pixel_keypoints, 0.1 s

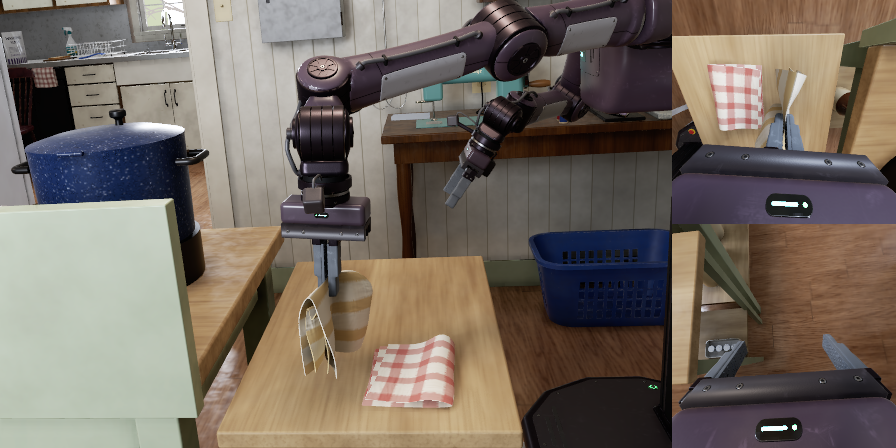R 259 -66 1622, -49 81 31, 11 -30 95, 110. L -10 83 970, 3 95 30, -97 -4 22, 3. Camera 1224, -8 -95 -29

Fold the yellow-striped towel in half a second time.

R642388500 L492460514488586512502587513
